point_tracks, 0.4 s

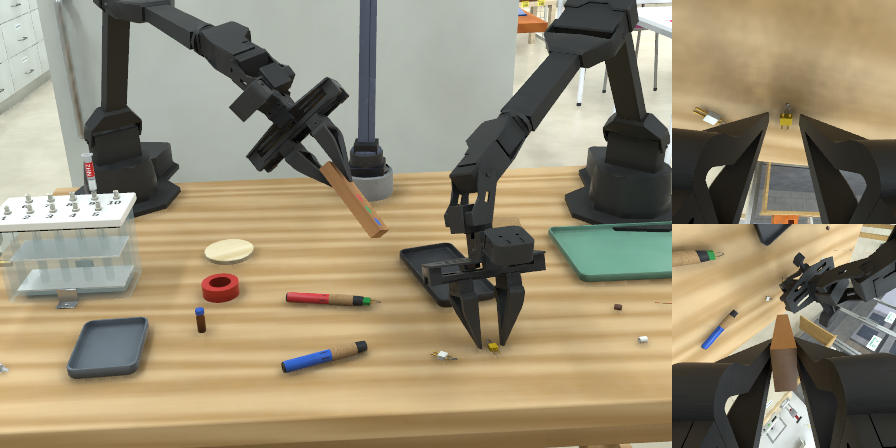R 4 -57 926, 59 77 -24, 71 -64 -29, 15. L 195 143 918, 12 99 2, 98 -12 16, 28. Camera 530, -3 -91 -41
0: (283.7, 108.6, 0.954)
1: (328.6, 187.0, 0.931)
2: (348.4, 168.7, 0.921)
10: (479.4, 242.2, 0.916)
11: (508.2, 334.4, 0.922)
12: (472.2, 339.9, 0.914)

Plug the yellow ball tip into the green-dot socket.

0: (283.7, 108.5, 0.954)
1: (331.3, 184.5, 0.930)
2: (345.5, 171.4, 0.922)
10: (478.7, 242.0, 0.916)
11: (499.7, 335.2, 0.922)
12: (477.6, 338.5, 0.917)
